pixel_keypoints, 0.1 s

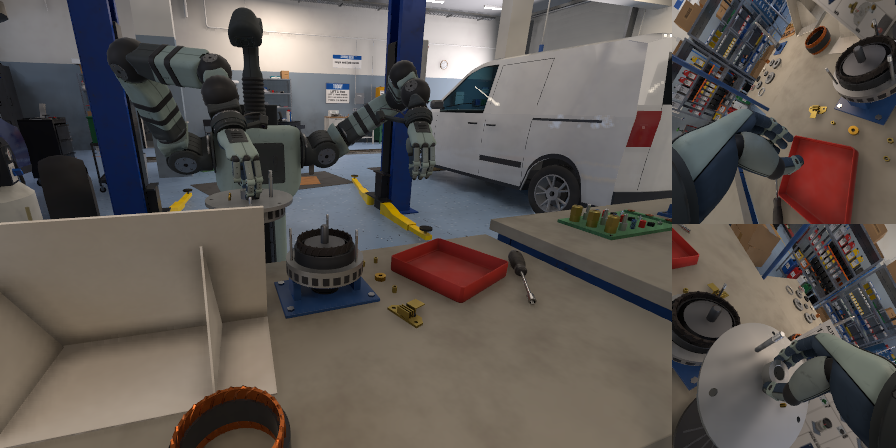R -165 -62 643, 0 95 32, 51 28 -82, 26, tips 13 19 104, 20 58 106, 4 57 105, -8 36 47. L 182 -117 780, -2 95 32, -6 -32 95, 21, tips 13 -23 104, 18 -57 105, 4 -56 105, -11 -56 102. Base. Camera 384, 1 -95 -33

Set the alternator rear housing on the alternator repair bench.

R379369499385463490389468508t502522493i498488497m501490496r500500500 L582342500575421496580425504t500500500i500500500m500500500r500501500 B500500500
